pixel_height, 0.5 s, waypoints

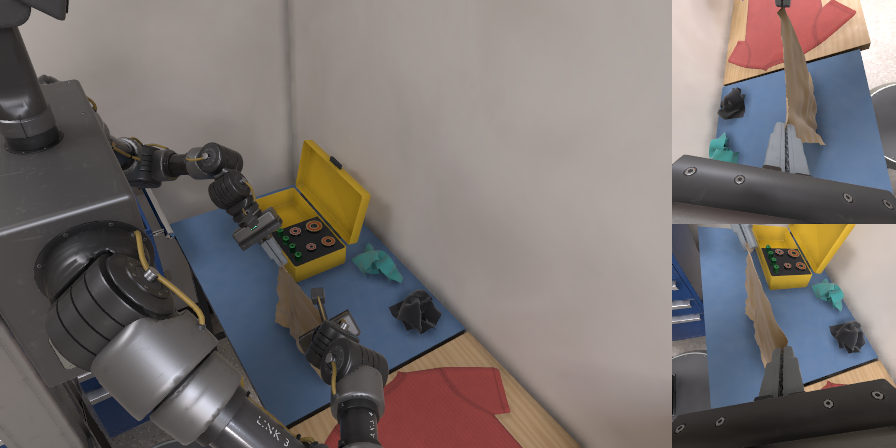R 6 837 646, -4 68 74, 86 -35 37, 2. L -108 836 840, 57 74 -35, -82 51 -26, 2. Base. Camera 1072, 2 65 76, 100 -3 0

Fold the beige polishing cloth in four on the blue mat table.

R344331188492500500504 L298266190505497512498 B500500500
